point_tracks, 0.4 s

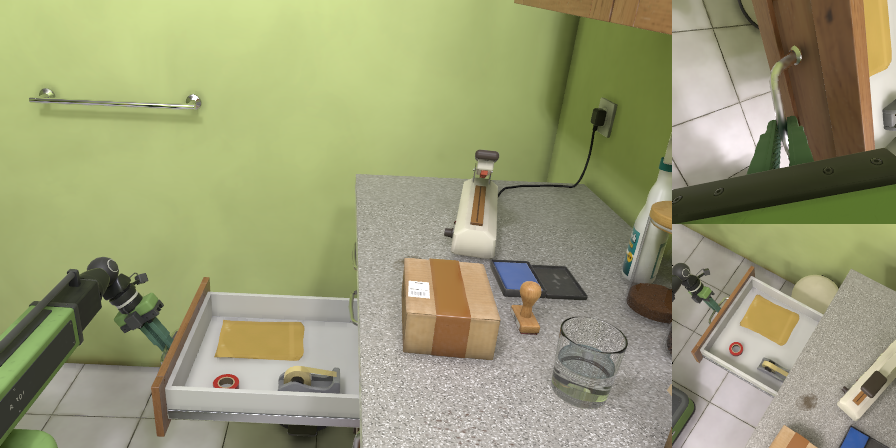R -434 316 1467, 52 78 34, 85 -46 -25, 12. Camera 940, 4 -91 -41
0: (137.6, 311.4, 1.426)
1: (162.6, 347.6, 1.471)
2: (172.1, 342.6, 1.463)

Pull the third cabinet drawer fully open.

0: (133.0, 311.7, 1.425)
1: (159.6, 347.2, 1.469)
2: (165.8, 343.9, 1.464)
